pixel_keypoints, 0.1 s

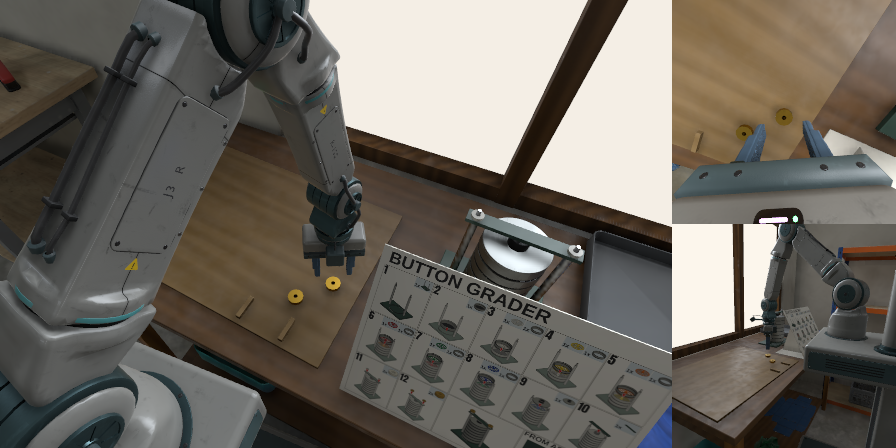R -5 89 795, -1 63 78, 100 -5 5, 52. Base. Camera 753, 2 -62 -78

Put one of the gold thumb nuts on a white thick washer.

R497519513 B500500500
